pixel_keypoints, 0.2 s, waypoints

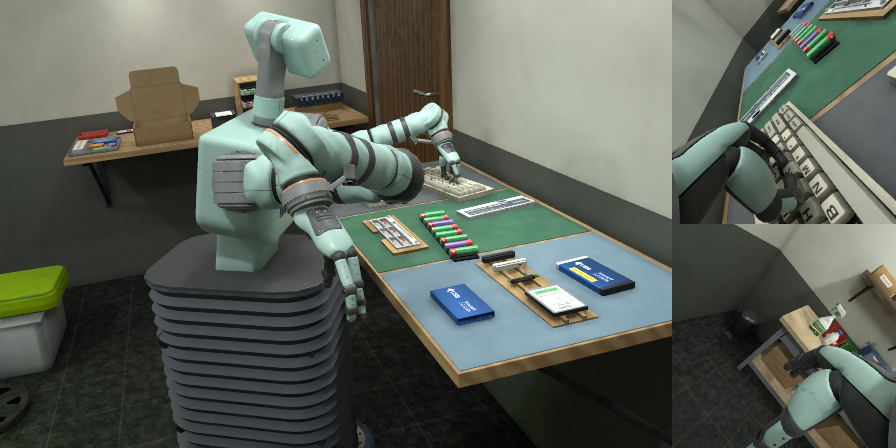R 7 90 796, 9 93 35, 38 29 -88, 81, tips 13 -10 103, 18 89 104, 3 90 105. L 339 -124 1879, 9 93 35, -45 -27 85, 5, tips 15 -26 91, 15 -49 92, 5 -37 56. Base. Camera 1413, -9 -93 -35

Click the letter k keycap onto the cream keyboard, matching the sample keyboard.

R496471500490583500521630500t500500500 L612377500609435502616438498t499501500i500495500m500500504 B500500500
